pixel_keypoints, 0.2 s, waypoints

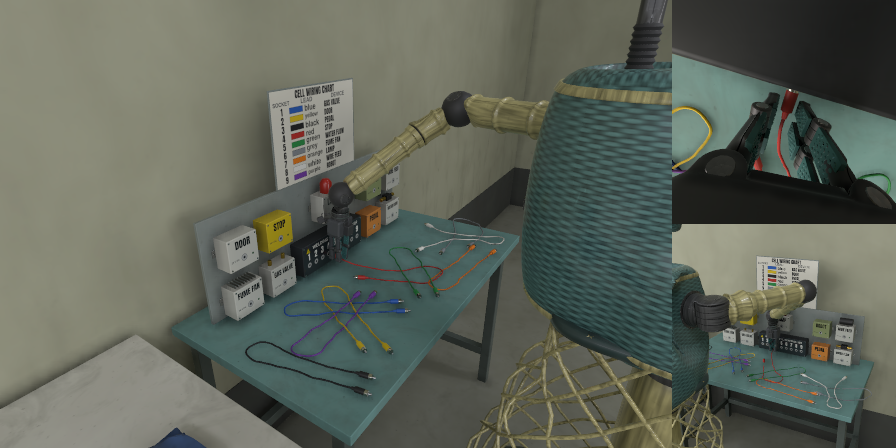R 9 109 1549, -4 90 44, 61 -33 72, 24. Base. Camera 775, -3 -92 -40

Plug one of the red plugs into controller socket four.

R504499499498547499505540499 B500500500
